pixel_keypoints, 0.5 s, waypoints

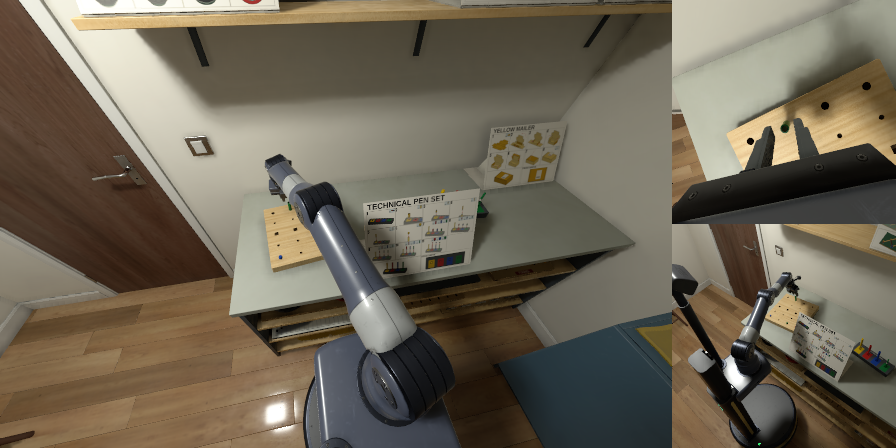R -209 -114 981, -3 38 92, 99 -10 7, 30. Base. Head -9 49. Camera 1598, 0 -65 -76

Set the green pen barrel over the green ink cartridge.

R448449535447471531458469531 B500500500
